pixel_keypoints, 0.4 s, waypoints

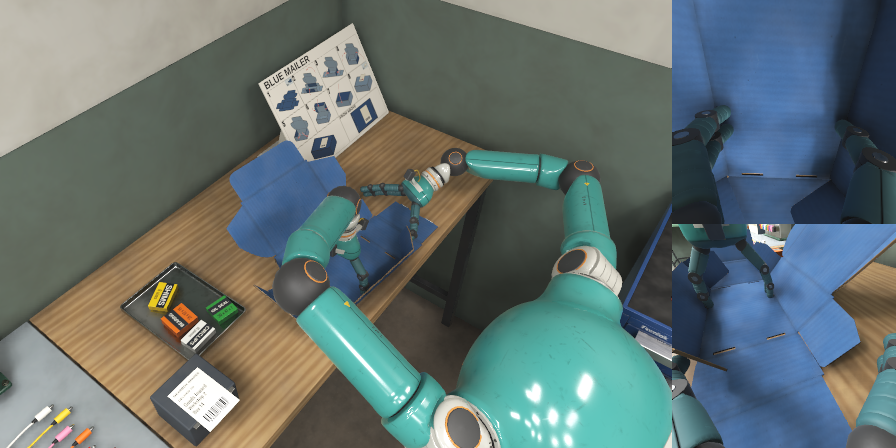R 117 -15 1428, -79 61 1, -48 -64 60, 126, tips 0 -102 125, 12 102 129, -12 102 129. L 16 119 1330, 0 70 72, 73 49 -48, 115, tips 0 67 146, 12 -66 146, -12 -66 146. Base. Camera 1053, 0 -70 -72

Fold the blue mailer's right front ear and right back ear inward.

R571448506554522503520471499i500500500m500500500 L505526507528601504485555507t500501500i500500501m500500500 B500500500
